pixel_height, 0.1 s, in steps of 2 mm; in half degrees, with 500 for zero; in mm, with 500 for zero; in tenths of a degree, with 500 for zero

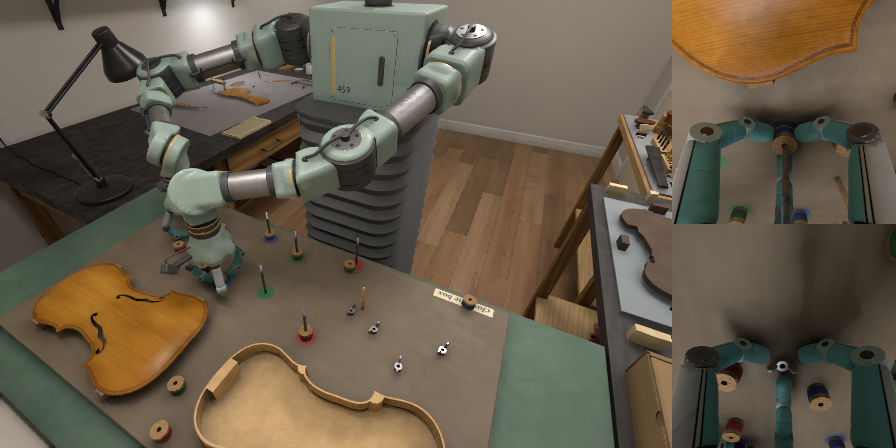R -365 555 662, 0 100 0, 89 0 46, 35, tips 0 -26 132, 22 13 132, -22 13 132. L -252 552 491, 0 100 0, -99 0 13, 27, tips 0 22 131, 18 -10 132, -19 -10 132. Base. Camera 1392, 0 62 78, 100 0 0

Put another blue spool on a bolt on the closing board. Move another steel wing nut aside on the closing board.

R195229425500500500501t500500500i500501500m501500500 L219273433500501500511t500505501i505497500m496497501 B500500500
